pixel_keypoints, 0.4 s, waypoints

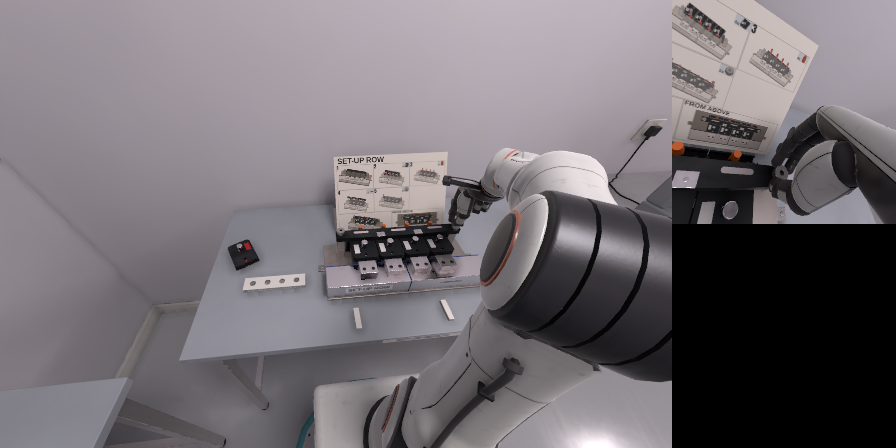R 396 -9 761, -1 74 67, 34 -63 70, 14, tips 22 48 176, 34 83 177, 8 85 178, -14 59 80, -31 59 73. Base. Head -6 42. Camera 1457, 0 -74 -67

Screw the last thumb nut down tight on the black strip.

R633448499617497508619492491t503527490i497486495m500485493r500502499l500500500 B500500500
